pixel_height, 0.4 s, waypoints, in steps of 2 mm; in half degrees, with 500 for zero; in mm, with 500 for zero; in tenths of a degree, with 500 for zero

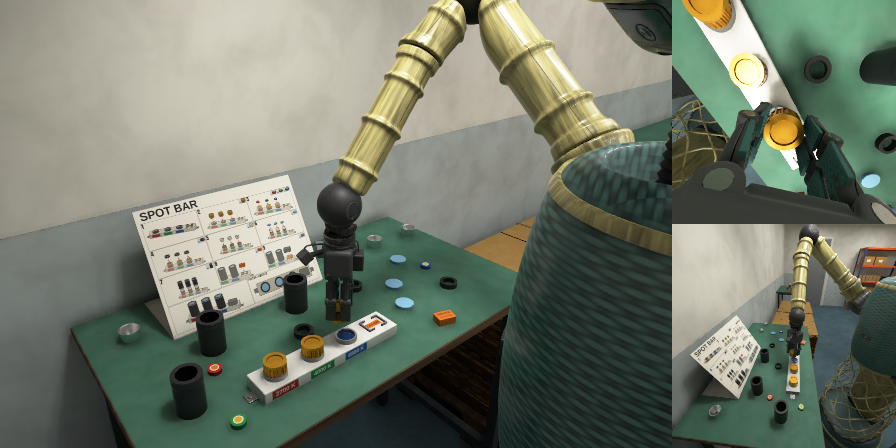R 5 586 887, 0 100 2, 10 -2 99, 44. Base. Camera 1496, 0 41 91, 100 0 0

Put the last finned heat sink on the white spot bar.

R338308451499500500494 B500500500
